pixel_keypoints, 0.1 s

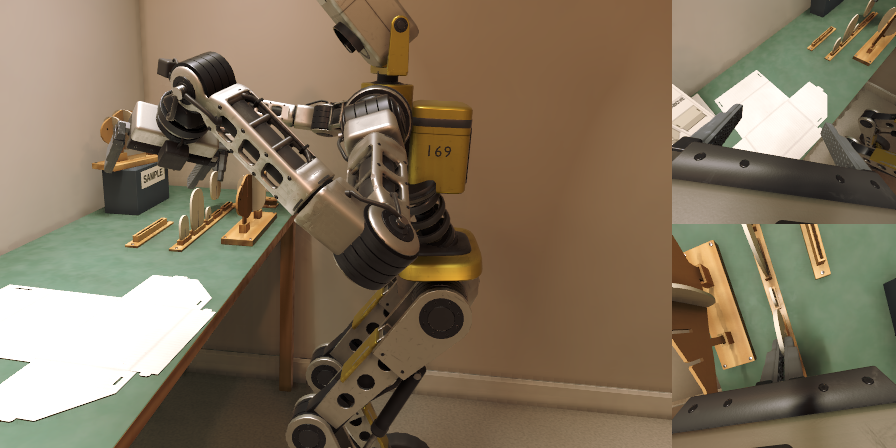R -333 -134 1602, -11 99 -6, -98 -9 20, 4. L -270 -77 838, -52 45 72, 84 16 51, 110. Base. Camera 443, 4 -96 -28

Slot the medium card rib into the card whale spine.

R388344492384407493379407493 B500500500
